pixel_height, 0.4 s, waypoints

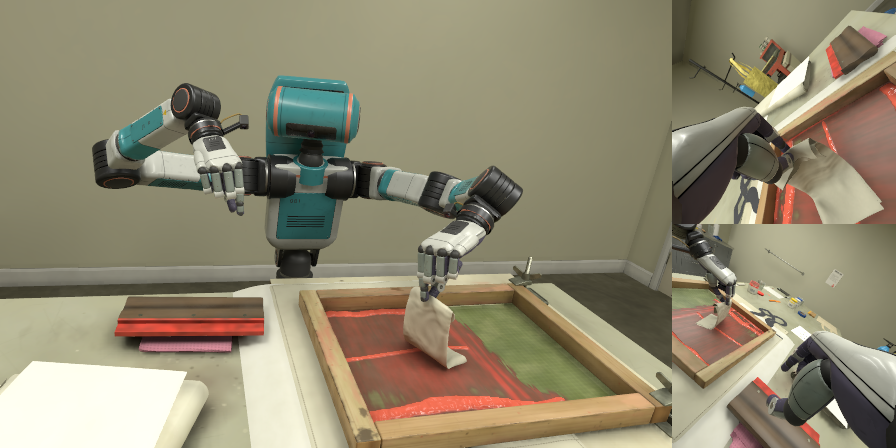R -156 296 874, 25 96 -11, 40 -21 -89, 21, tips 15 20 122, 15 75 123, 6 36 87, -9 31 78, -18 33 70. L 200 379 751, -7 95 -29, 80 23 55, 0, tips 16 -46 120, 18 -60 122, 7 -33 71, -8 -28 64, -17 -31 56. Camera 504, 3 34 94, 100 -10 0

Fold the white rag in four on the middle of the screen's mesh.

R235206207500500500501t500500500i500500500m500500500r500500500l500500500 L452268166504500494500t500488494i501516495m500500499r500500499l500500501
